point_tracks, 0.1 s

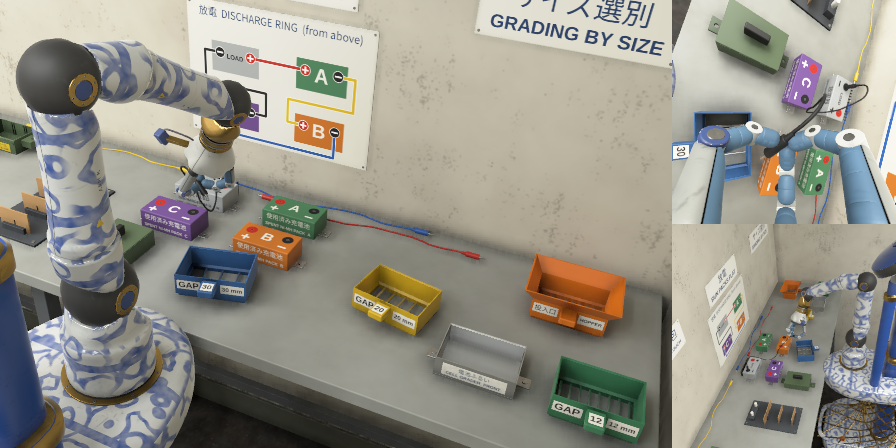R -263 -72 1306, -35 50 79, 56 -57 60, 8, tips 0 -14 131, 8 9 130, -6 7 130. Base. Camera 1690, 6 -84 -54
0: (211.0, 149.2, 1.211)
1: (193.3, 189.5, 1.298)
2: (203.1, 181.8, 1.314)
3: (0.000, -0.014, 0.131)
4: (0.008, 0.009, 0.130)
5: (-0.006, 0.007, 0.130)
base: (0.000, 0.000, 0.000)

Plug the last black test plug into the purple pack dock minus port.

0: (197.3, 148.8, 1.238)
1: (177.6, 182.1, 1.328)
2: (184.8, 176.7, 1.340)
3: (0.000, -0.002, 0.124)
4: (-0.004, -0.002, 0.120)
5: (0.004, -0.003, 0.119)
